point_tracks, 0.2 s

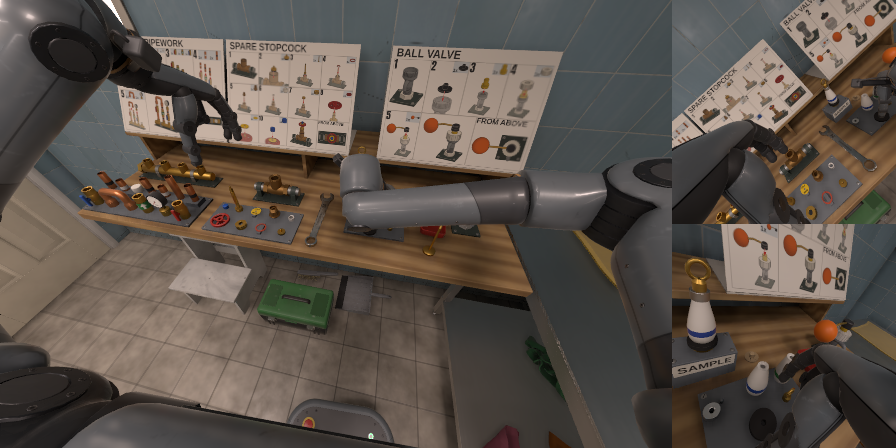R 105 -33 616, -14 49 86, 90 -29 31, 50, tips 17 -1 124, 27 87 125, 6 44 75, -13 40 67. L -221 -146 409, 0 69 73, -33 69 -65, 81, tips 17 2 124, 28 -96 125, 6 -95 125, -13 -40 67. Camera 516, 0 -69 -73
0: (388.1, 182.6, 0.513)
1: (362.1, 214.5, 0.605)
2: (384.0, 207.5, 0.627)
3: (0.017, -0.001, 0.124)
4: (0.027, 0.087, 0.125)
5: (0.006, 0.044, 0.075)
6: (-0.013, 0.040, 0.067)
10: (181.0, 63.7, 0.322)
11: (193.3, 156.4, 0.376)
12: (231.1, 131.2, 0.442)
13: (0.017, 0.002, 0.124)
14: (0.028, -0.096, 0.125)
15: (0.006, -0.095, 0.125)
16: (-0.013, -0.040, 0.067)

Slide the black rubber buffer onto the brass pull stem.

0: (386.8, 186.8, 0.522)
1: (363.3, 216.9, 0.616)
2: (381.0, 211.2, 0.634)
3: (0.017, 0.010, 0.124)
4: (0.027, 0.082, 0.125)
10: (211.8, 84.0, 0.325)
11: (216.3, 170.8, 0.384)
12: (256.9, 147.5, 0.440)
13: (0.017, -0.001, 0.124)
14: (0.028, -0.092, 0.125)
15: (0.006, -0.093, 0.125)
16: (-0.013, -0.040, 0.068)
